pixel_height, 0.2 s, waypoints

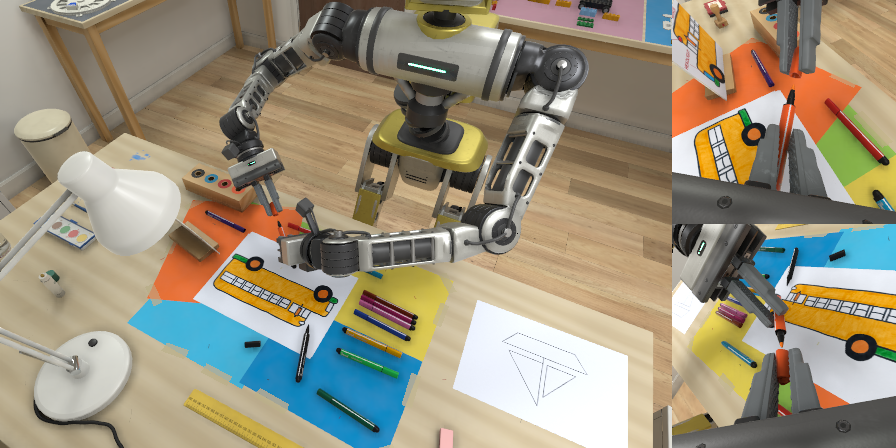R -142 652 613, 39 57 -72, -92 32 -25, 11. L -107 670 536, -53 58 62, 84 30 44, 11. Base. Camera 777, 0 75 66, 100 1 0

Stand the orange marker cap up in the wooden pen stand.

R273208125500500501489 L284234112500500500489 B500500500
